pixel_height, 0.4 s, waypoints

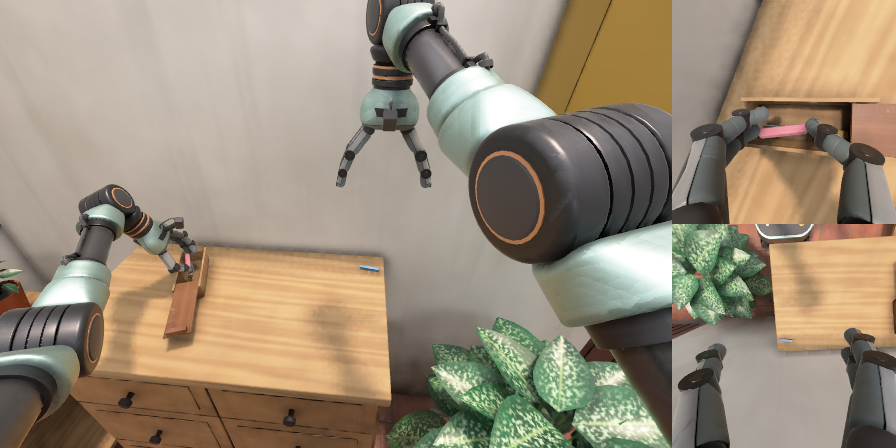R 83 218 473, 0 100 0, -100 0 10, 126, tips 0 -75 146, 12 74 147, -12 74 147. L -394 512 599, 33 89 32, 25 24 -94, 45, tips 0 33 145, 12 -24 145, -12 -35 147. Camera 575, 0 56 83, 100 0 0

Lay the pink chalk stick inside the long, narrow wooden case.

R382177357500500500500 L191265037500500500486t500492499i500500500m500512498
